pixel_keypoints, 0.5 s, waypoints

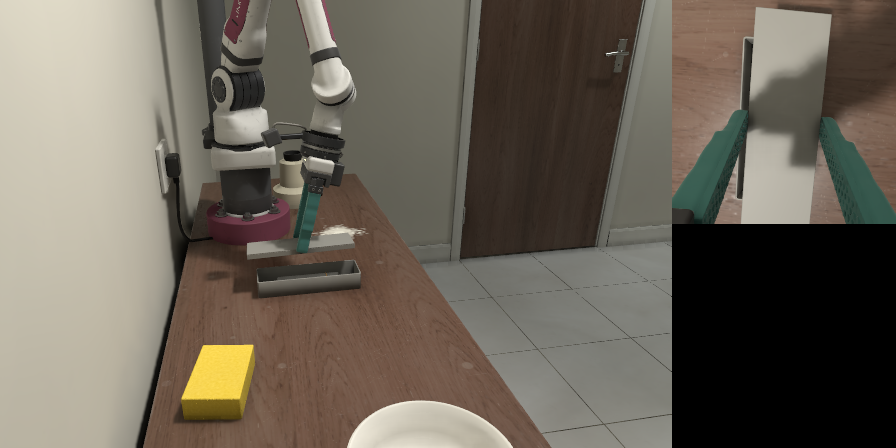R -57 24 846, -22 95 24, -15 -28 95, 56. Camera 420, -1 -92 -38

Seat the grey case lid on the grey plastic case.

R487440492474558495469537487
